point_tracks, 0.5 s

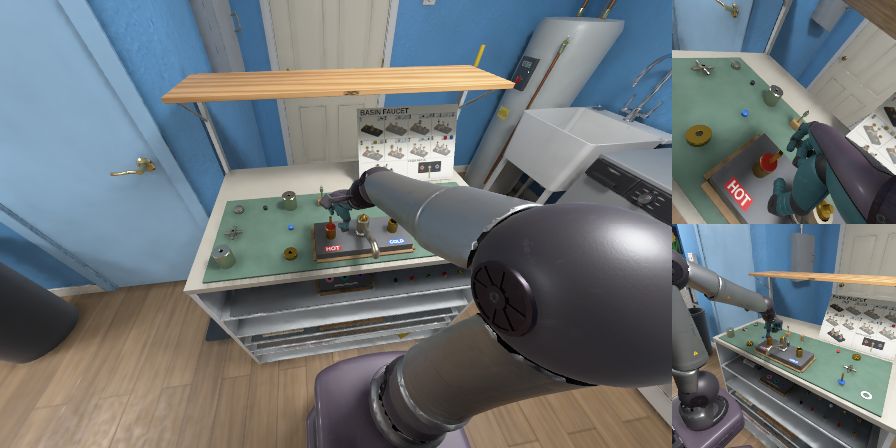R 0 -7 669, -11 70 71, -44 -67 60, 26, tips 16 18 106, 16 76 107, 6 43 74, -10 40 66, -21 39 60. Base. Head -7 46. Camera 579, 0 -70 -72
0: (340.2, 188.1, 0.584)
1: (338.6, 225.8, 0.655)
2: (331.9, 215.5, 0.683)
3: (0.016, 0.018, 0.106)
4: (0.016, 0.076, 0.107)
5: (0.006, 0.043, 0.074)
6: (-0.010, 0.040, 0.066)
7: (-0.021, 0.039, 0.060)
base: (0.000, 0.000, 0.000)
head: (-0.130, 0.800)

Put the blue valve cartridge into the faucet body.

0: (388.9, 177.6, 0.566)
1: (380.0, 217.5, 0.637)
2: (374.7, 206.5, 0.668)
3: (0.016, 0.018, 0.107)
6: (-0.010, 0.040, 0.065)
7: (-0.021, 0.039, 0.059)
